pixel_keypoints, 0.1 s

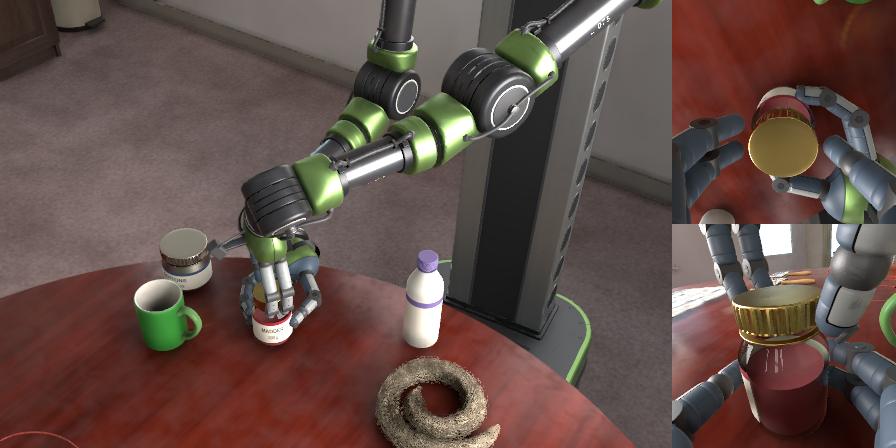R -98 144 1258, -22 72 -66, -97 -14 18, 53, tips 0 -34 144, 12 36 146, -12 36 146. L -103 102 1220, 0 77 63, -39 -58 72, 61, tips 0 40 145, 12 -39 146, -12 -39 147. Camera 950, 0 -77 -63

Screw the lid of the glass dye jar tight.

R461550498454640499420629499t500531490i500471492m500471492 L427508500418575499447623501t500500500i500500500m500499500
